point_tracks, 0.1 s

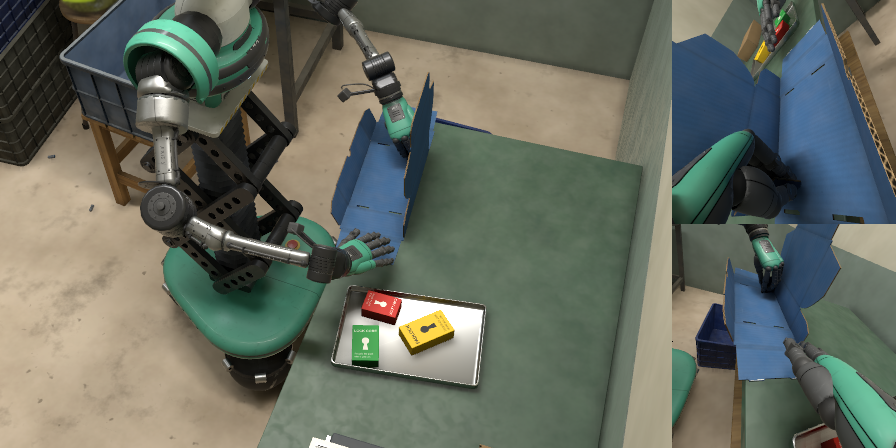R 26 98 1907, -8 46 89, 75 -56 36, 29, tips 55 104 74, 27 143 97, 5 153 102, -18 145 97, -39 121 88. L 171 -178 2141, 33 58 75, -20 -73 65, 0, tips 15 -38 124, 22 -50 125, 2 -49 124, -12 -48 121, -27 -48 109. Base. Camera 2409, -3 -64 -77
0: (352.0, 243.7, 1.801)
1: (338.3, 274.3, 1.898)
2: (355.1, 261.3, 1.916)
3: (0.055, 0.104, 0.074)
4: (0.027, 0.143, 0.097)
5: (0.005, 0.153, 0.102)
6: (-0.018, 0.145, 0.097)
7: (-0.039, 0.121, 0.088)
10: (391.1, 117.6, 2.051)
11: (403.7, 147.6, 2.147)
12: (405.8, 153.1, 2.134)
13: (0.015, -0.038, 0.124)
14: (0.022, -0.050, 0.125)
15: (0.002, -0.049, 0.124)
16: (-0.012, -0.048, 0.121)
17: (-0.027, -0.048, 0.109)
base: (0.000, 0.000, 0.000)

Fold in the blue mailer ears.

0: (353.0, 244.3, 1.801)
1: (339.1, 274.8, 1.898)
2: (356.0, 261.7, 1.916)
3: (0.056, 0.104, 0.074)
5: (0.005, 0.153, 0.101)
6: (-0.018, 0.144, 0.098)
7: (-0.040, 0.123, 0.085)
10: (392.1, 121.2, 2.061)
11: (404.0, 150.7, 2.158)
12: (406.0, 156.3, 2.145)
13: (0.021, -0.075, 0.104)
14: (0.018, -0.026, 0.114)
15: (0.005, -0.041, 0.120)
16: (-0.012, -0.045, 0.120)
17: (-0.026, -0.047, 0.108)
